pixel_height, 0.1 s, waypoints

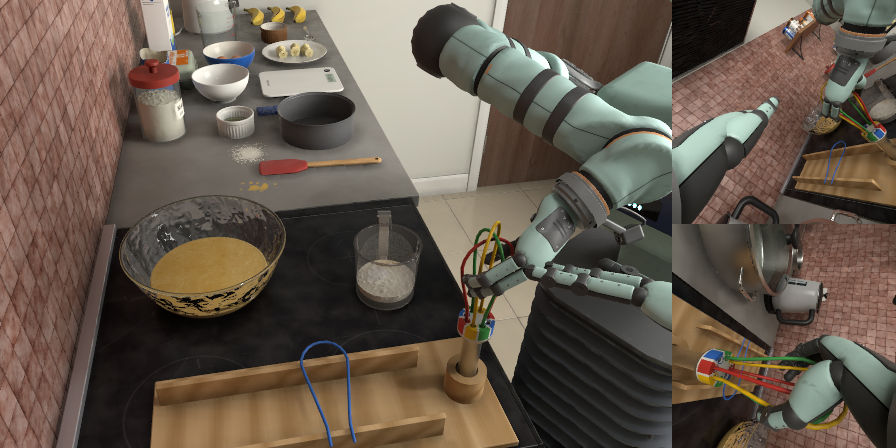R 169 443 513, -62 71 34, -51 -3 -86, 45, tips 13 10 104, 18 70 105, 4 64 105. L 228 375 336, -39 88 27, 73 47 -49, 24, tips 47 -87 63, 22 -118 84, 3 -130 85. Base. Camera 657, 0 59 81, 100 0 0

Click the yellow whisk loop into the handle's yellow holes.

R482271215501501501499t501500500i500499500m500501500 L606348282499501500500t500501501i501498498m500499499 B500499500
